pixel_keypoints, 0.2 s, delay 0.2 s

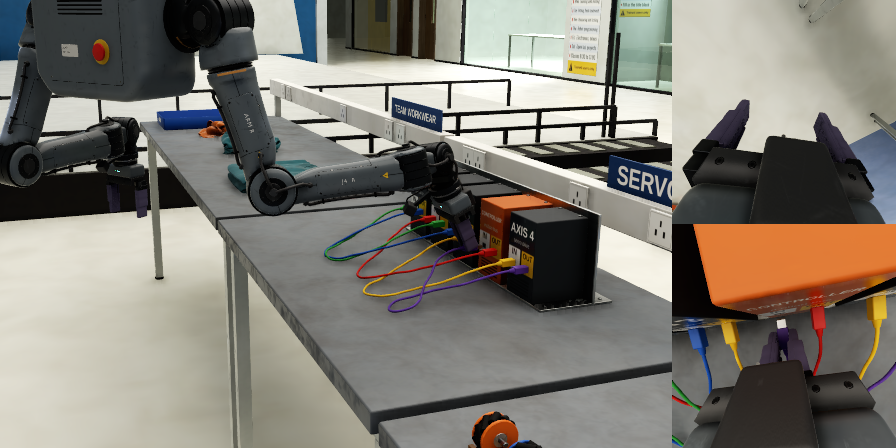R 287 40 1793, 40 84 36, 33 24 -91, 15. L -546 -37 2161, 0 97 26, 82 15 -56, 94. Base. Camera 587, 0 -97 -26

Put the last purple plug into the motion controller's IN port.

R621453503637521500642524507 L290410500 B500500500
